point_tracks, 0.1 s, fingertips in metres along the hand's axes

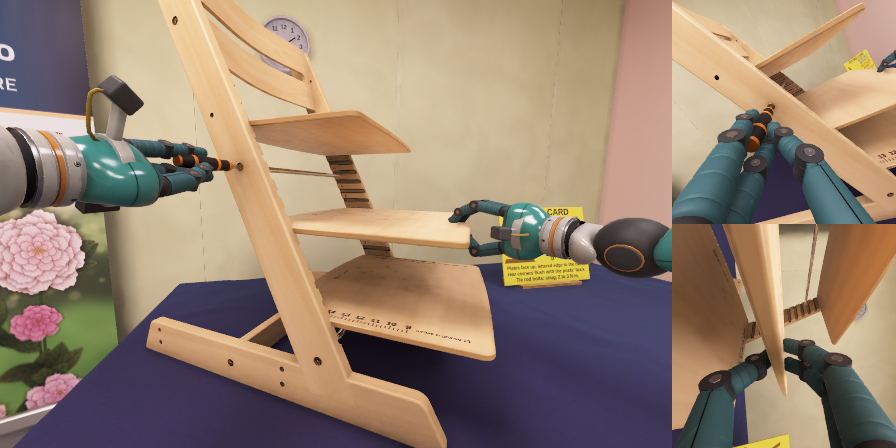R 238 -2 531, -51 -13 85, 2 -99 -14, 3, tips 0 -16 144, 12 5 146, -12 5 145. L -170 -67 364, 37 -15 92, 81 54 -23, 0, tips 0 -12 147, 12 -37 157, -12 -13 157. Base. Head -4 8. Camera 361, 0 -99 -13
0: (527.7, 231.6, 0.429)
1: (458.5, 227.8, 0.533)
2: (459.5, 215.8, 0.530)
3 thumb: (0.000, -0.016, 0.144)
4 index: (0.012, 0.005, 0.146)
5 middle: (-0.012, 0.005, 0.145)
10: (101.8, 169.9, 0.254)
11: (211.1, 176.2, 0.362)
12: (200.5, 168.6, 0.366)
13 thumb: (0.000, -0.012, 0.147)
14 index: (0.012, -0.037, 0.157)
15 middle: (-0.012, -0.013, 0.157)
base: (0.000, 0.000, 0.000)
head: (-0.074, 0.131)

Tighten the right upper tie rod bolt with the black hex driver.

0: (524.5, 231.0, 0.430)
1: (456.0, 226.4, 0.534)
2: (456.8, 216.1, 0.531)
3 thumb: (0.000, 0.015, 0.126)
4 index: (0.012, -0.018, 0.133)
5 middle: (-0.012, -0.016, 0.134)
10: (105.5, 168.4, 0.257)
11: (212.7, 174.7, 0.365)
12: (201.9, 168.0, 0.370)
13 thumb: (0.000, -0.047, 0.115)
14 index: (0.012, 0.029, 0.137)
15 middle: (-0.012, -0.033, 0.158)
